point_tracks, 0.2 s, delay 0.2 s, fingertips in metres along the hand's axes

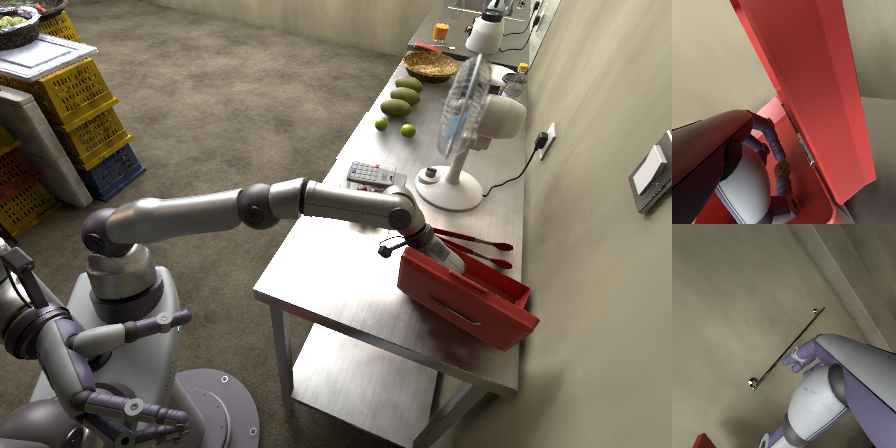R -184 165 420, 93 4 36, 23 71 -66, 106, tips 16 -12 136, 28 115 137, 6 116 138, -18 116 134. L 246 166 851, 15 73 67, -78 -33 53, 0, tips 17 -33 114, 25 -67 113, 6 -32 82, -11 -28 73. Camera 729, 6 -68 -73
0: (50.5, 377.6, 0.377)
1: (179.2, 317.3, 0.462)
2: (172.6, 423.8, 0.378)
3 thumb: (0.016, -0.012, 0.136)
4 index: (0.028, 0.115, 0.137)
5 middle: (0.006, 0.116, 0.138)
6 ring: (-0.018, 0.116, 0.134)
10: (442.1, 259.9, 0.771)
11: (435.5, 291.9, 0.856)
12: (443.5, 295.6, 0.846)
13 thumb: (0.017, -0.033, 0.114)
14 index: (0.025, -0.067, 0.113)
15 middle: (0.006, -0.032, 0.082)
16 ring: (-0.011, -0.028, 0.073)

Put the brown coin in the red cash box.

0: (50.3, 377.6, 0.376)
1: (179.1, 317.4, 0.461)
2: (172.4, 423.8, 0.378)
10: (441.9, 262.0, 0.775)
11: (434.5, 293.5, 0.861)
12: (442.4, 297.2, 0.851)
13 thumb: (0.017, -0.032, 0.114)
14 index: (0.025, -0.068, 0.113)
15 middle: (0.005, -0.032, 0.082)
